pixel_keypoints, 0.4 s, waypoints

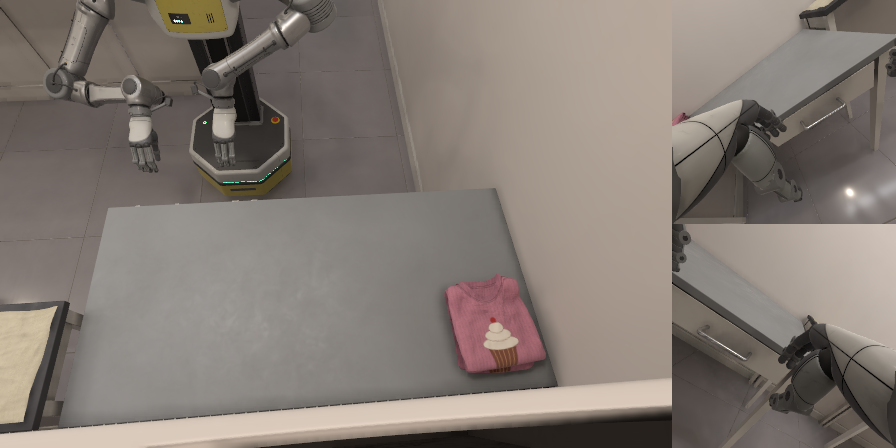R -603 -205 1221, 2 74 67, 7 67 -74, 50, tips 13 18 134, 25 84 136, 6 84 136, -11 84 131. L -363 -243 1206, -8 46 88, -7 -89 46, 87, tips 10 1 134, 25 -103 136, 7 -103 135, -12 -103 132. Base. Camera 1844, 3 -45 -89

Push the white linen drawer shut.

R302351479320388488314410486t500498500i500503500m500502500r500503500 L382351500391368502389411498t500503500i500497500m500497500r501496500 B500500500
